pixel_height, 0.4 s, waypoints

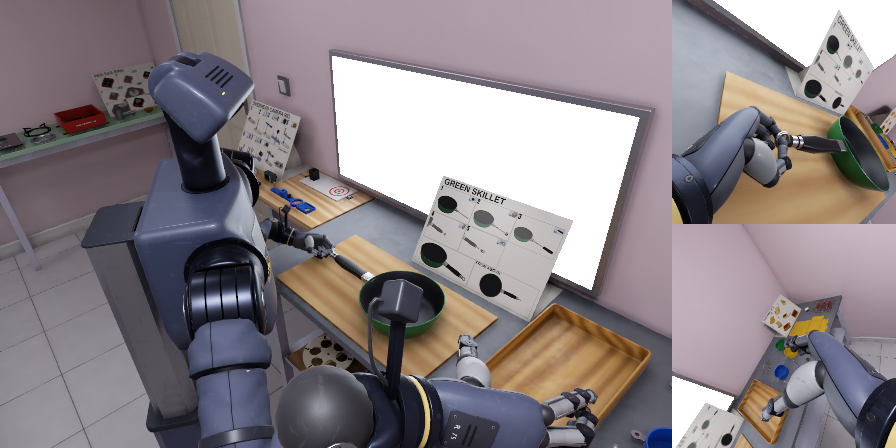R 157 379 316, 50 38 78, 80 12 -58, 96, tips 15 -12 123, 21 106 124, 4 106 125, -13 107 122, -28 104 102. L -83 890 1241, 56 31 -77, -76 -20 -62, 0, tips 17 -41 105, 19 -50 107, 7 -43 68, -10 -40 60, -21 -39 55. Camera 949, -4 53 85, 100 7 0

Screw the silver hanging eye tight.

R521371570 L330255055593490458500t502490495i503510494m500500496r500499497l500499497
